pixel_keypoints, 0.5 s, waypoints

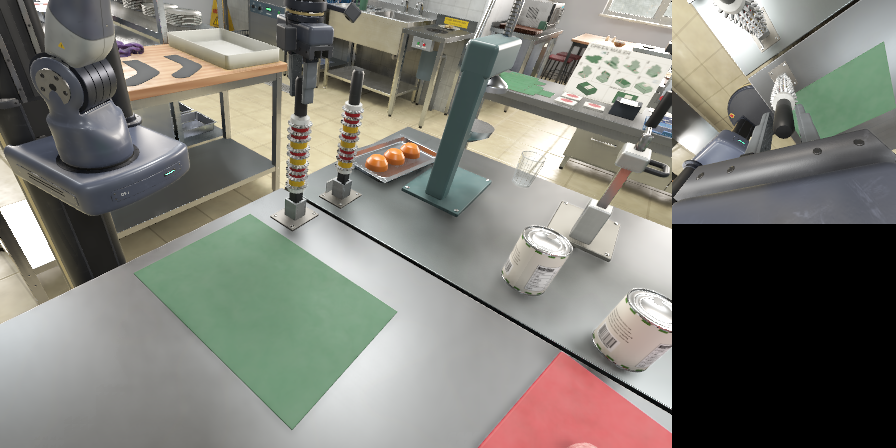R -65 -245 676, -11 79 61, 58 54 -60, 33. Base. Camera 512, 11 -79 -61

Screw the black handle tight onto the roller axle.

R468196500450302471478305531 B500500500
